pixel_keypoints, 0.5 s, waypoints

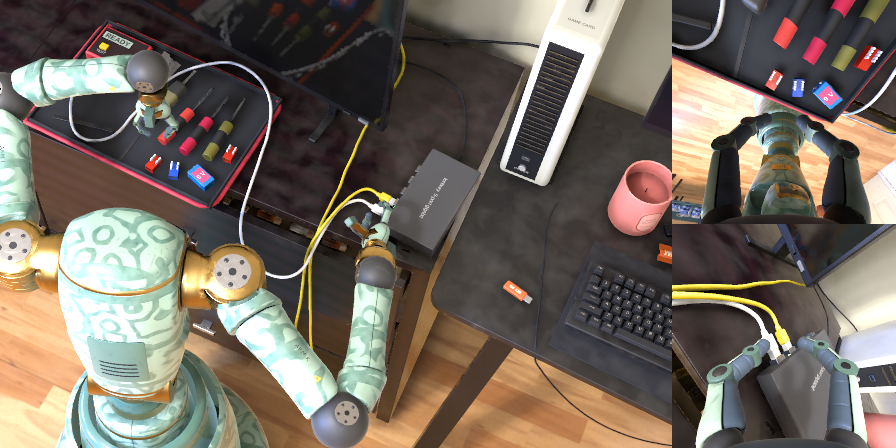R 68 -22 1928, 2 -62 78, 64 -59 -49, 21, tips 0 -16 96, 0 16 97. L -308 -156 1906, -6 50 87, 99 11 0, 19, tips 0 15 96, 0 -15 96. Camera 1714, 5 -50 -87

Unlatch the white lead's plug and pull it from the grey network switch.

R538545500529491501547468499t500500500i500500500 L337324505366415484343420485t500500500i500500500
